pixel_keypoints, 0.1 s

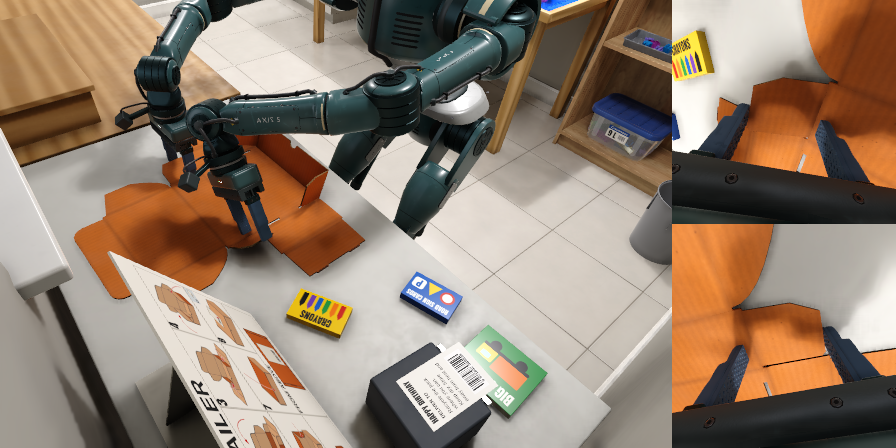R -333 -127 991, -3 71 70, -65 -54 53, 79. L -149 11 839, 29 88 37, -60 -13 79, 70. Base. Camera 653, 5 -69 -72

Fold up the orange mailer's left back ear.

R335344504358432504337402501 L389415521406502510426507513 B500500500
